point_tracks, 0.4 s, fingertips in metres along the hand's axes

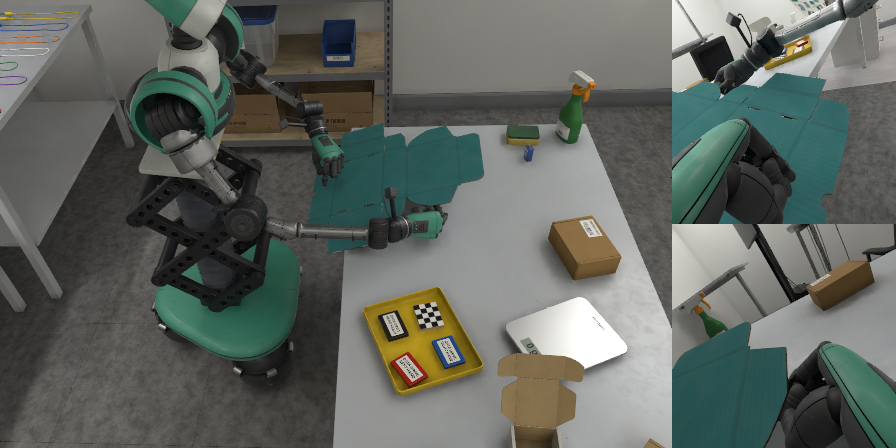R 266 -45 1629, 32 -36 88, 95 15 -29, 0, tips 21 44 80, 17 48 125, 6 43 75, -10 40 66, -22 39 60. L -34 -125 1796, -1 91 40, -56 -34 75, 0, tips 21 -45 80, 17 -48 125, 6 -43 75, -10 -40 66, -23 -38 60. Base. Camera 1917, -6 -72 -70
0: (425.4, 222.2, 1.523)
1: (430.1, 205.7, 1.631)
2: (437.5, 206.7, 1.626)
3 thumb: (0.021, 0.044, 0.080)
4 index: (0.017, 0.048, 0.125)
5 middle: (0.006, 0.043, 0.075)
6 ring: (-0.010, 0.040, 0.066)
7 little: (-0.022, 0.039, 0.060)
10: (323.6, 141.7, 1.748)
11: (321.8, 179.9, 1.804)
12: (325.5, 181.8, 1.789)
13 thumb: (0.021, -0.045, 0.080)
14 index: (0.017, -0.048, 0.125)
15 middle: (0.006, -0.043, 0.075)
16 ring: (-0.010, -0.040, 0.066)
17 little: (-0.023, -0.038, 0.060)
base: (0.000, 0.000, 0.000)

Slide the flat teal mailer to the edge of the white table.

0: (425.3, 222.1, 1.523)
1: (430.1, 205.6, 1.631)
2: (437.5, 206.7, 1.626)
3 thumb: (0.021, 0.045, 0.080)
4 index: (0.017, 0.049, 0.124)
5 middle: (0.006, 0.043, 0.074)
10: (338.4, 133.6, 1.731)
11: (340.0, 173.8, 1.776)
12: (343.9, 174.8, 1.760)
17 little: (-0.023, -0.039, 0.060)
